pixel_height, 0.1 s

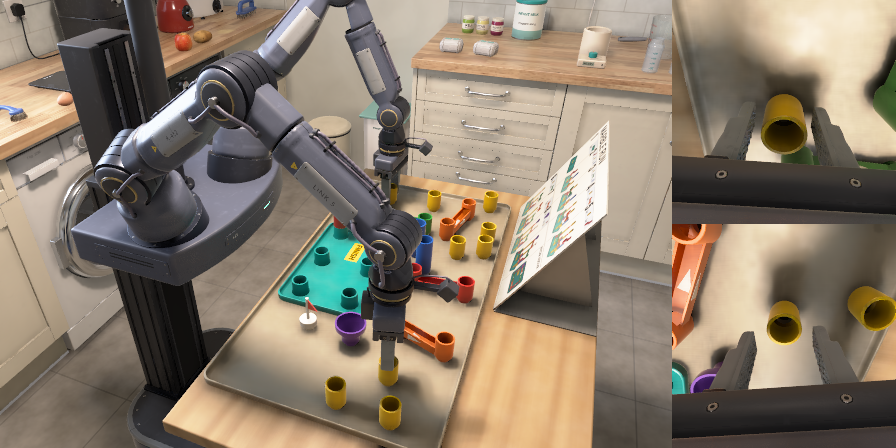R 73 681 657, 0 100 0, -14 0 -99, 49. L 128 730 1257, 0 100 0, -46 0 -89, 49. Base. Camera 761, -1 55 84, 100 2 0

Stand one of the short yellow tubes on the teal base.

R387349081 L389192033500500500460 B500500500
